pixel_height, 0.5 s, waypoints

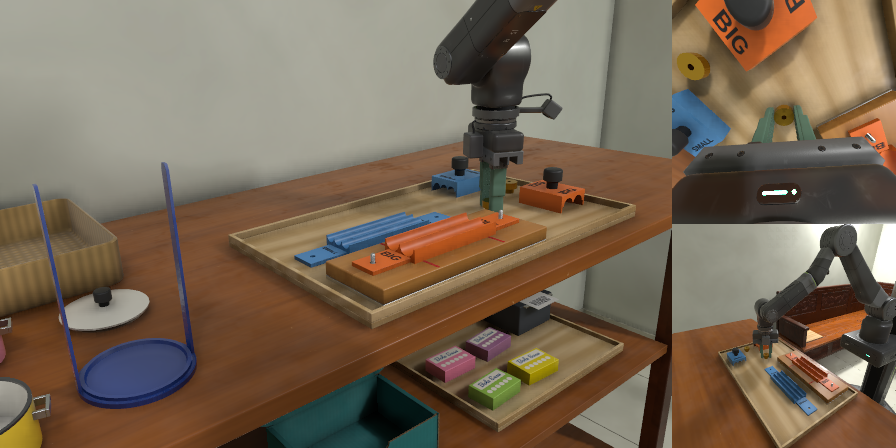R 237 297 918, 0 100 0, 15 0 -99, 27. Camera 322, -1 33 94, 100 4 0

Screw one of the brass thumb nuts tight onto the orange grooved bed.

R479175079500461500473
